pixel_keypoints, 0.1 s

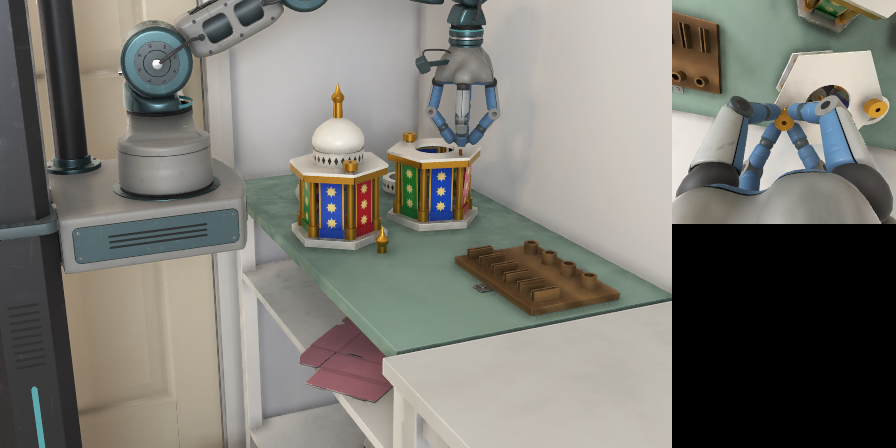R 225 -159 1596, 1 94 33, 18 -32 93, 20, tips 0 -20 156, 20 0 156, 0 19 157, -19 0 157. Base. Camera 1304, -1 -95 -33

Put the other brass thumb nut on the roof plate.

R626270502623373506624367498t500512494i478500487m502479488r520500489 B500500500
